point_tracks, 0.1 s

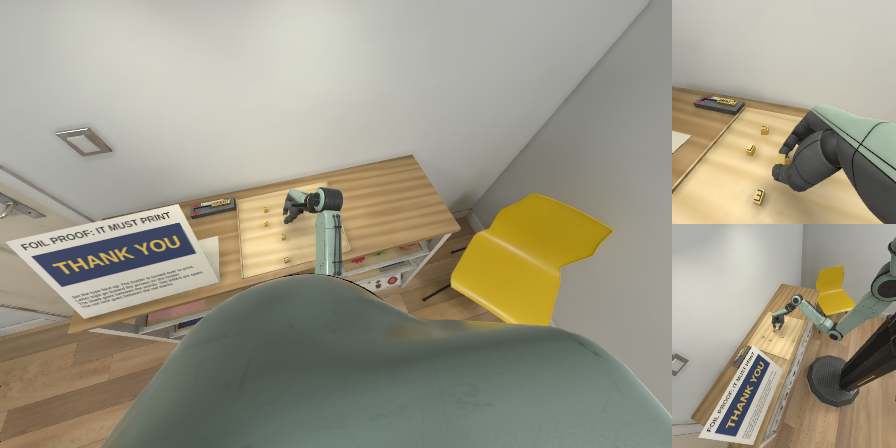R -184 -27 853, -50 60 62, -24 -78 57, 5, tips 20 41 148, 21 76 150, 8 53 78, -13 50 69. Base. Camera 791, 0 -52 -85
0: (298.8, 193.8, 0.778)
1: (286.1, 218.3, 0.845)
2: (285.3, 213.3, 0.860)
3: (0.020, 0.041, 0.148)
4: (0.021, 0.076, 0.150)
5: (0.008, 0.053, 0.078)
6: (-0.013, 0.050, 0.069)
base: (0.000, 0.000, 0.000)

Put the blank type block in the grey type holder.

0: (284.0, 190.4, 0.785)
1: (272.4, 214.5, 0.853)
2: (272.0, 210.5, 0.865)
3: (0.020, 0.046, 0.147)
4: (0.022, 0.070, 0.149)
5: (0.008, 0.053, 0.079)
